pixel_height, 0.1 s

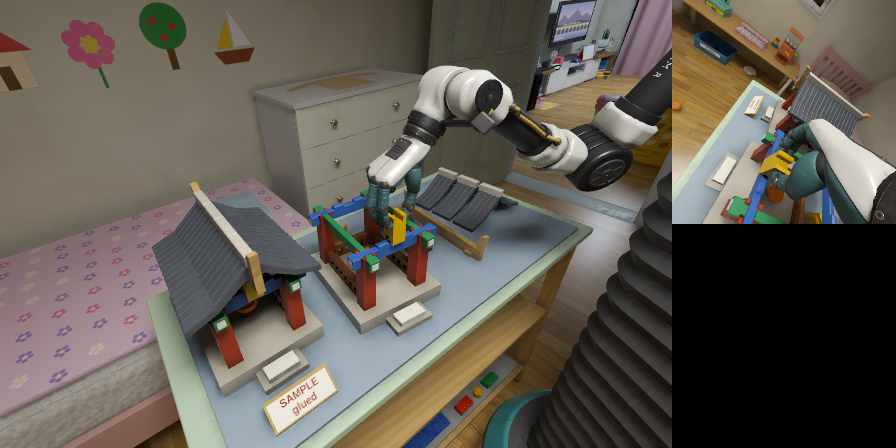R 83 319 496, 0 100 -2, -89 -1 -45, 22, tips 15 28 124, 24 64 125, 7 65 125, -10 42 56, -22 42 51. Base. Camera 545, -4 55 84, 100 7 0

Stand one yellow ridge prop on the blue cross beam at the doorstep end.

R394220219500500500485t503522493i498489496m500491496r500500500l500500500 B500500500
